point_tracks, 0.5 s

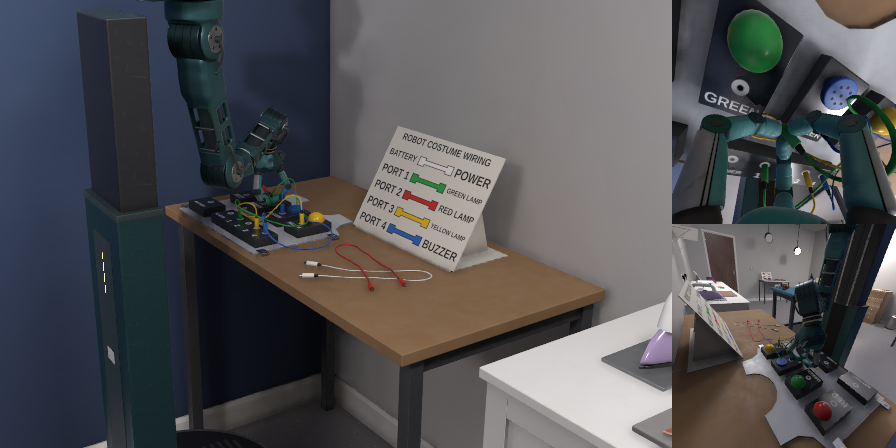R -188 -57 2527, 8 98 20, 54 13 -83, 10, tips 0 -12 135, 13 7 136, -11 7 136. Base. Camera 825, 0 -94 -33
0: (263.9, 160.2, 2.503)
1: (265.5, 202.0, 2.539)
2: (270.7, 203.1, 2.514)
3: (0.000, -0.012, 0.135)
4: (0.013, 0.007, 0.136)
5: (-0.011, 0.007, 0.136)
base: (0.000, 0.000, 0.000)

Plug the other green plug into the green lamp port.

0: (263.3, 165.6, 2.512)
1: (265.8, 207.4, 2.545)
2: (269.3, 208.2, 2.528)
3: (0.000, -0.006, 0.131)
4: (0.002, 0.001, 0.128)
5: (-0.001, 0.001, 0.128)
